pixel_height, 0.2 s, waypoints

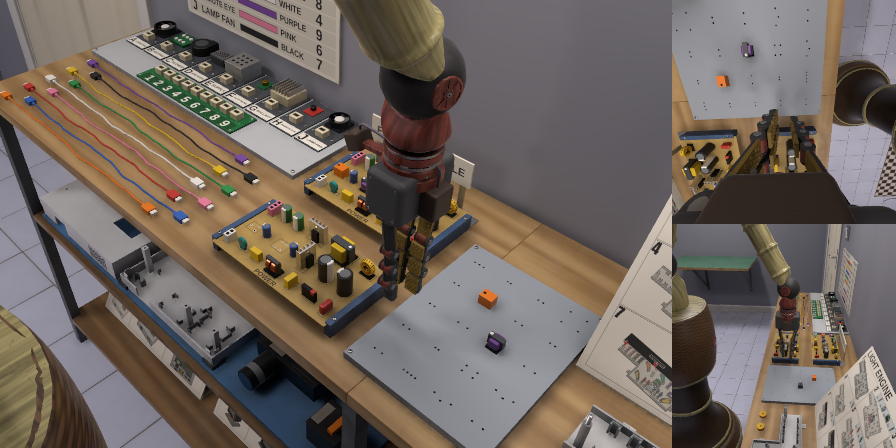R 81 588 576, -1 100 0, -70 -1 -71, 18. Camera 668, 1 65 76, 100 -1 0

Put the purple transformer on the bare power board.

R478301073499499499510
